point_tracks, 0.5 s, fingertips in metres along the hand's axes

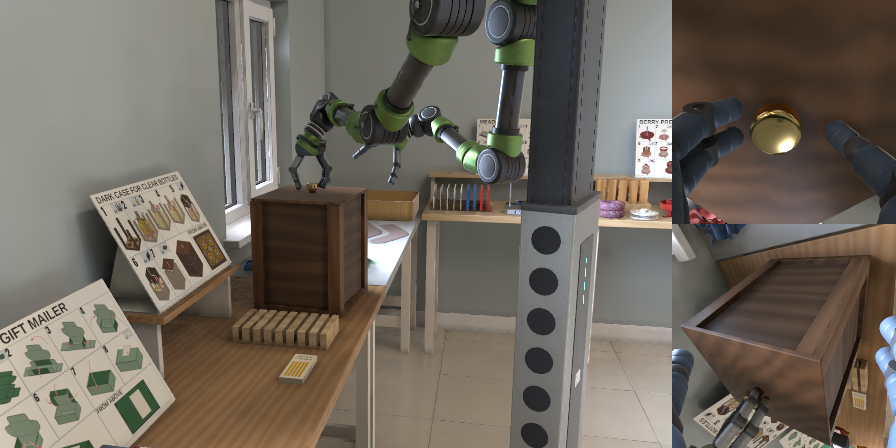R 125 -184 2057, -56 82 10, 78 56 -28, 126, tips 0 -75 145, 12 74 146, -12 74 146. L -77 -122 1914, 1 98 22, -91 10 -41, 58, tips 0 38 146, 12 -37 147, -12 -36 147. Base. Camera 1414, -1 -98 -21
0: (394.5, 135.6, 2.045)
1: (355.8, 154.6, 2.078)
2: (391.6, 178.7, 2.037)
3 thumb: (0.000, -0.075, 0.145)
4 index: (0.012, 0.074, 0.146)
5 middle: (-0.012, 0.074, 0.146)
10: (309.0, 142.9, 1.888)
11: (297.7, 183.7, 1.898)
12: (321.4, 181.8, 1.930)
13 thumb: (0.000, 0.038, 0.146)
14 index: (0.012, -0.037, 0.147)
15 middle: (-0.012, -0.036, 0.147)
base: (0.000, 0.000, 0.000)

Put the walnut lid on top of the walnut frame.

0: (394.4, 135.7, 2.046)
1: (355.7, 154.6, 2.078)
2: (391.4, 178.8, 2.037)
10: (308.6, 133.9, 1.883)
11: (297.5, 174.8, 1.893)
12: (320.9, 173.1, 1.925)
13 thumb: (0.000, 0.038, 0.145)
14 index: (0.012, -0.035, 0.147)
15 middle: (-0.012, -0.036, 0.146)
